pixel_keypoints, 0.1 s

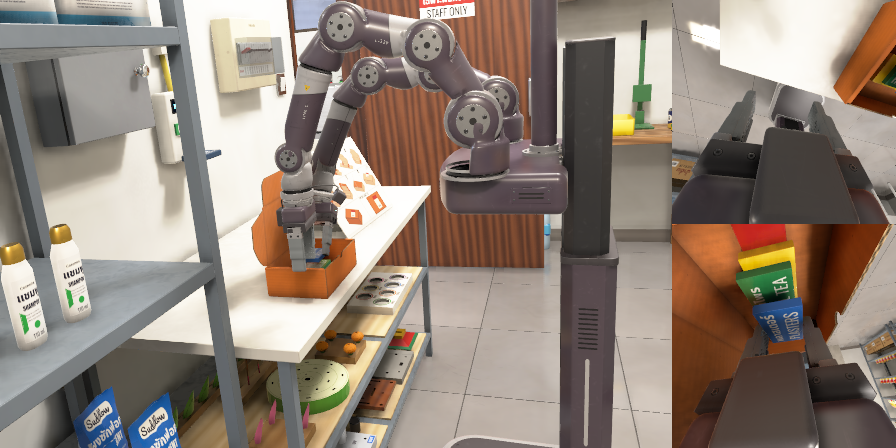R -54 69 1570, -7 97 -23, 94 -1 -33, 48. L -68 75 1311, 9 96 26, 20 -28 94, 73. Base. Camera 1339, -9 -96 -27

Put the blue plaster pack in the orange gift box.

R483482504468549503489549505 L462470500473541500462562500 B500500500
